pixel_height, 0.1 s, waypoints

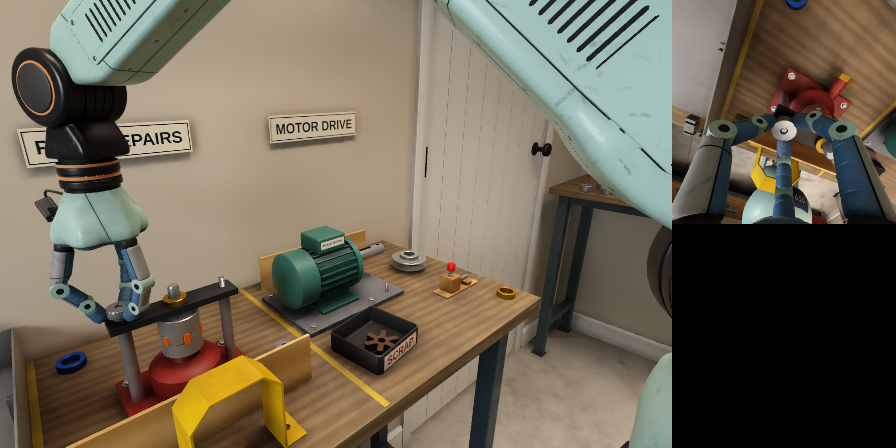R -271 239 416, -1 100 0, 80 1 61, 23, tips 0 -19 146, 17 10 146, -17 10 145. Base. Camera 390, -1 31 95, 100 2 0

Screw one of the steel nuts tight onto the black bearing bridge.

R118304152499557499486t500504499i494497498m505497498 B500501500
